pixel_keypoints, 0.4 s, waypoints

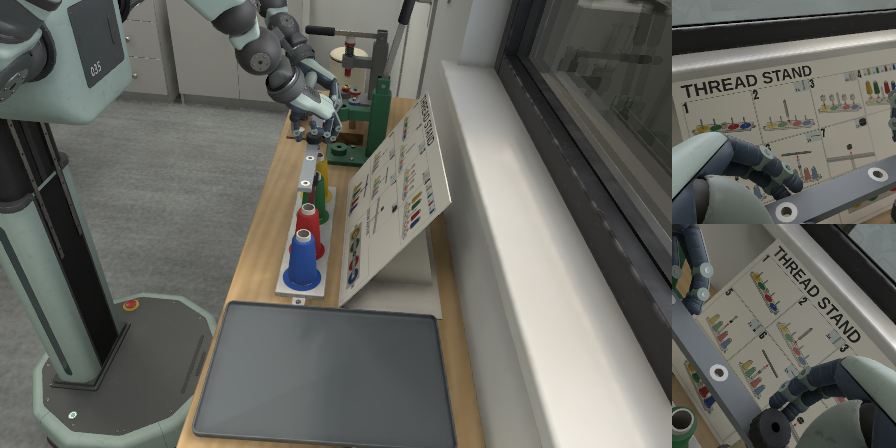R -43 -163 878, -10 65 75, 98 -6 19, 37, tips 12 15 104, 20 65 106, 5 65 105, -9 34 55. L -35 -235 991, -10 99 -11, -100 -10 1, 22, tips 12 -22 104, 20 -57 105, 6 -56 105, -8 -34 55. Base. Camera 1430, 7 -78 -62

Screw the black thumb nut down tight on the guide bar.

R491277510471375484484358513t500503500i500496500m500497500r500500500 L488250501472330501495332501t501500500i500500500m500499500r500500501 B500500500
